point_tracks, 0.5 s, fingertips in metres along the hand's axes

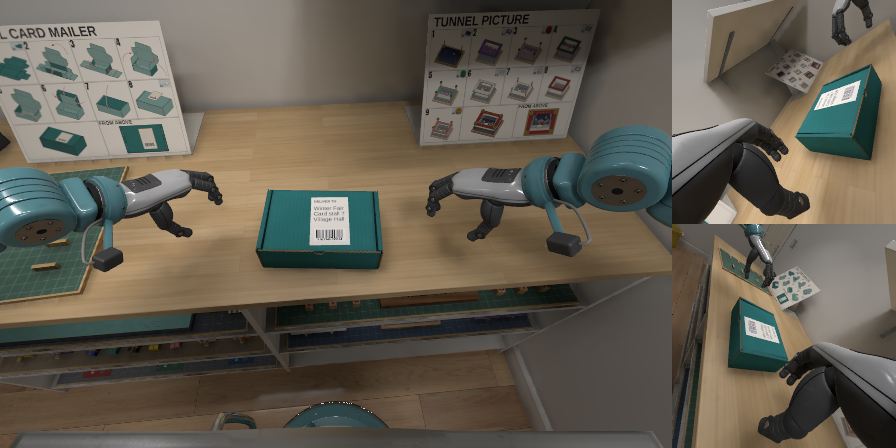R 199 -5 497, -7 53 84, -75 -58 31, 60, tips 15 9 124, 22 84 125, 4 84 126. L -241 -17 524, 15 39 91, -56 79 -25, 60, tips 15 -9 124, 21 -84 125, 4 -84 125. Base. Head 0 54. Camera 538, 0 -58 -81
0: (488.7, 171.8, 0.396)
1: (473.8, 234.2, 0.484)
2: (432.4, 206.8, 0.509)
3 thumb: (0.015, 0.009, 0.124)
4 index: (0.022, 0.084, 0.125)
5 middle: (0.004, 0.084, 0.126)
10: (151.0, 177.6, 0.416)
11: (184.2, 231.2, 0.515)
12: (214.4, 196.2, 0.534)
13 thumb: (0.015, -0.009, 0.124)
14 index: (0.021, -0.084, 0.125)
15 middle: (0.004, -0.084, 0.125)
base: (0.000, 0.000, 0.000)
head: (0.000, 0.949)

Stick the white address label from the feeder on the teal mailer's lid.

done
